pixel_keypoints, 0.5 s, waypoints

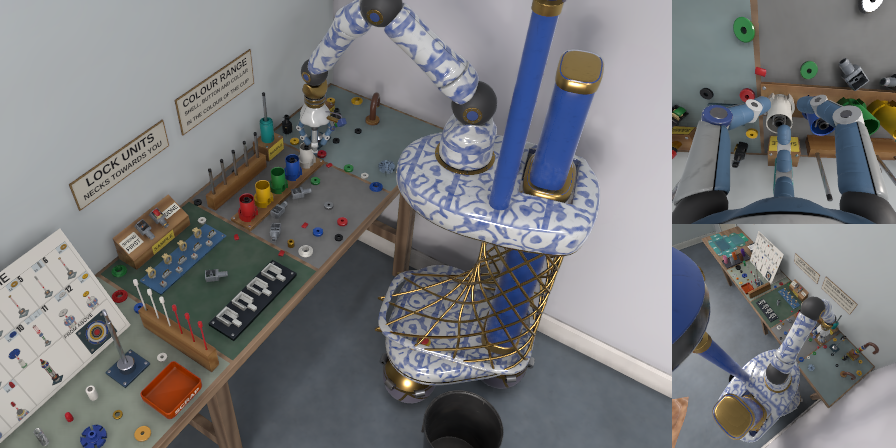R -61 -240 1989, -1 69 72, -87 34 -34, 36, tips 0 -26 147, 22 13 147, -23 13 147. Base. Camera 1376, 0 -69 -72

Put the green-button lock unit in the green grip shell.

R503307531514354526492356533t500500500i500500500m500500500 B500500500
